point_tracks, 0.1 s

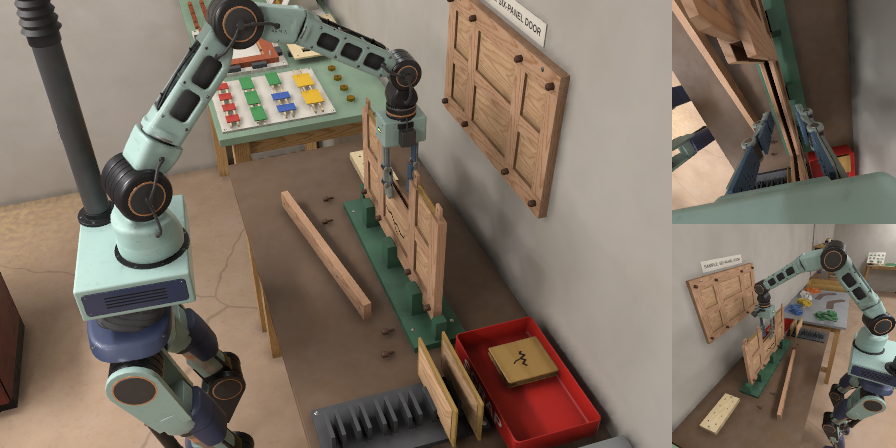R 143 -85 1611, 4 80 59, 96 -19 19, 38. Base. Camera 1953, -5 -79 -62
0: (399.6, 138.3, 1.540)
1: (386.7, 187.4, 1.605)
2: (411.2, 182.8, 1.616)
base: (0.000, 0.000, 0.000)

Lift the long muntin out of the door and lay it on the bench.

0: (399.1, 144.3, 1.547)
1: (386.7, 192.9, 1.613)
2: (411.1, 188.0, 1.624)
